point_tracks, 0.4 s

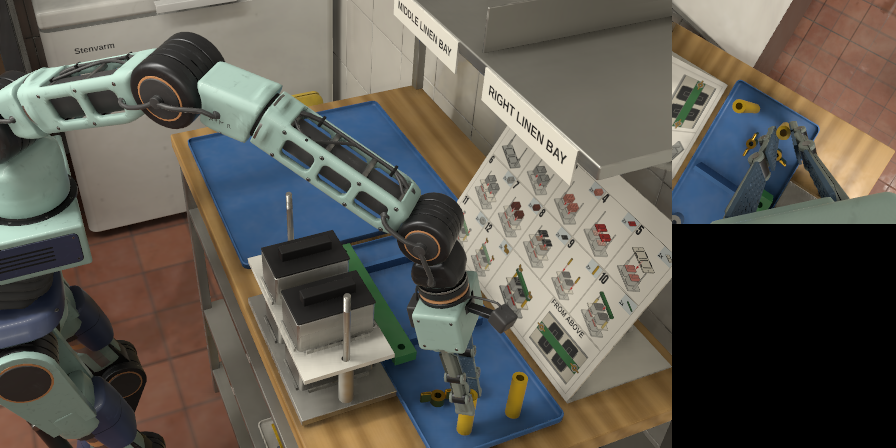R 180 232 1111, 24 81 54, -39 59 -71, 21. Base. Camera 970, 0 -77 -64
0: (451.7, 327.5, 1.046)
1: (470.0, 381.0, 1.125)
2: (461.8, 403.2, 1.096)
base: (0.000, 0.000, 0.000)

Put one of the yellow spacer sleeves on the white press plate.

0: (452.3, 322.0, 1.041)
1: (469.8, 378.4, 1.118)
2: (463.2, 396.1, 1.094)
